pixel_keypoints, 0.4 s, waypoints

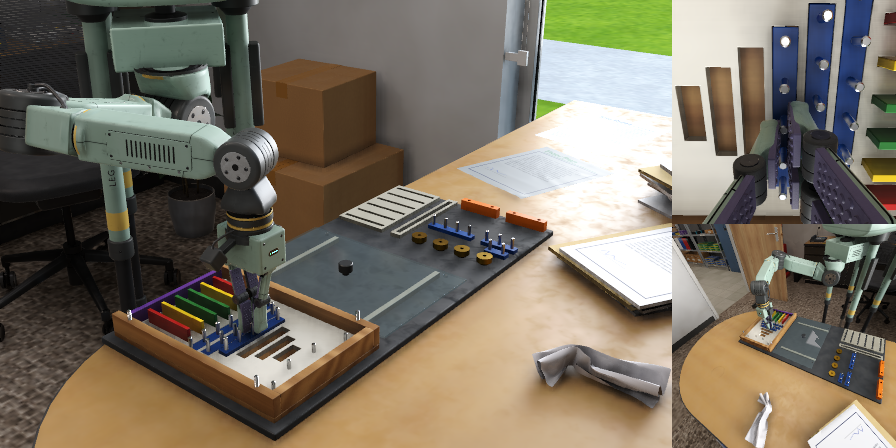R -116 137 1178, 1 91 42, -77 -26 58, 4. Base. Camera 668, -1 -91 -42

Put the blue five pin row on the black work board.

R412479481423597482413591480 B500500500
